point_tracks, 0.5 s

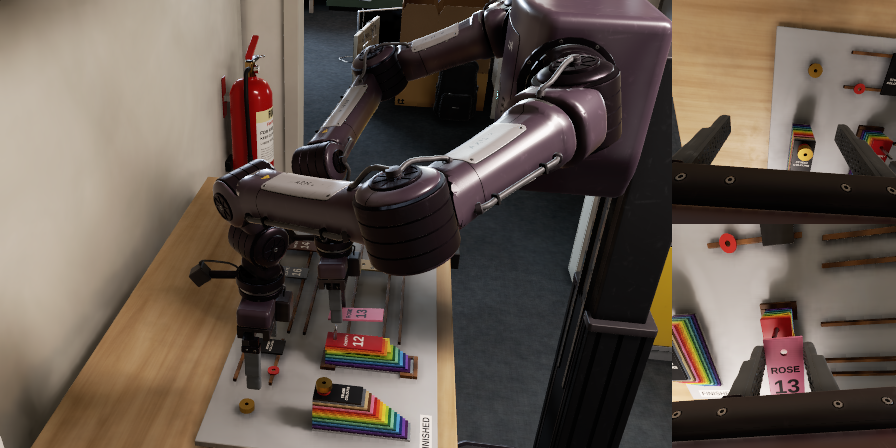R 4 158 1259, 5 91 41, 13 -42 90, 39. L -112 199 1042, -3 86 50, 12 -50 86, 110. Base. Camera 1632, 3 -86 -50
0: (333.7, 250.3, 1.210)
1: (335.3, 316.8, 1.232)
2: (339.3, 299.9, 1.286)
10: (259.8, 288.9, 0.981)
11: (270.3, 326.1, 1.097)
12: (252.4, 382.5, 0.986)
base: (0.000, 0.000, 0.000)

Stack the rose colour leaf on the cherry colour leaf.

0: (330.4, 260.5, 1.207)
1: (332.4, 326.4, 1.231)
2: (336.2, 311.1, 1.279)
10: (259.8, 288.7, 0.981)
11: (270.2, 325.9, 1.098)
12: (252.3, 382.2, 0.986)
